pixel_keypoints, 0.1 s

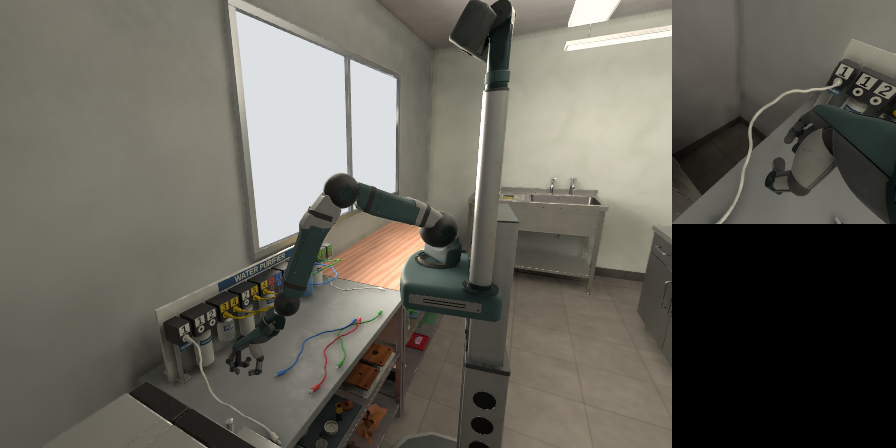R -259 431 897, -3 98 -17, -96 2 28, 16, tips 17 25 106, 17 69 108, 6 43 75. Base. Camera 768, -4 -97 -25

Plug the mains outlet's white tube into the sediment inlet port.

R414672464422737487407737478t500500500i500500500m500500500 B500500500
